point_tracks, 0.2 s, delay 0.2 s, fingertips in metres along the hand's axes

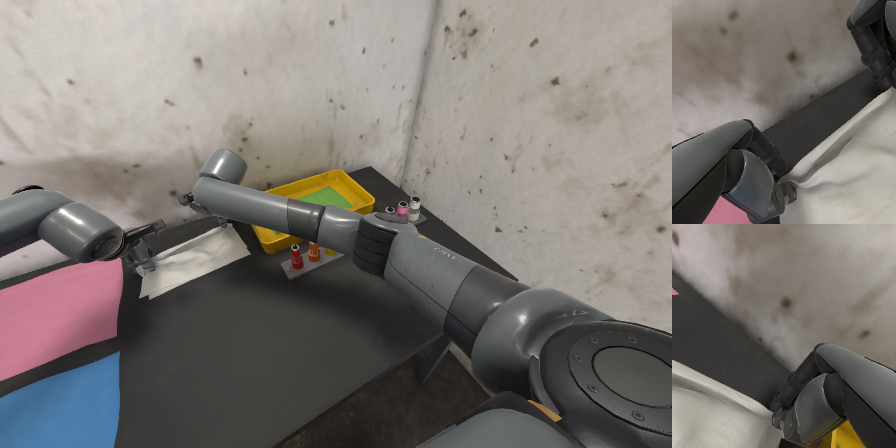R -310 -8 707, -5 77 64, -61 -53 60, 0, tips 15 35 122, 23 45 123, 6 46 124, -13 48 121. L -434 91 609, 4 71 70, 62 53 -57, 0, tips 16 -36 122, 24 -51 125, 6 -54 124, -13 -48 121. Base. Camera 1311, 0 -74 -68
0: (208.7, 181.3, 0.631)
1: (221.5, 222.0, 0.701)
2: (218.9, 218.1, 0.713)
3 thumb: (0.015, 0.035, 0.122)
4 index: (0.023, 0.045, 0.123)
5 middle: (0.006, 0.046, 0.124)
6 ring: (-0.013, 0.048, 0.121)
10: (116.7, 225.7, 0.525)
11: (149.5, 264.8, 0.603)
12: (147.7, 259.5, 0.615)
13 thumb: (0.016, -0.036, 0.122)
14 index: (0.024, -0.051, 0.125)
15 middle: (0.006, -0.054, 0.124)
16 ring: (-0.013, -0.048, 0.121)
base: (0.000, 0.000, 0.000)

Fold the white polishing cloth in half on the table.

0: (209.2, 182.6, 0.640)
1: (221.6, 222.5, 0.711)
2: (219.0, 218.6, 0.723)
3 thumb: (0.020, 0.063, 0.110)
4 index: (0.022, 0.029, 0.114)
5 middle: (0.006, 0.037, 0.119)
6 ring: (-0.012, 0.048, 0.121)
10: (117.5, 225.5, 0.530)
11: (149.9, 264.3, 0.608)
12: (148.0, 259.1, 0.619)
13 thumb: (0.021, -0.066, 0.108)
14 index: (0.022, -0.027, 0.113)
15 middle: (0.006, -0.044, 0.119)
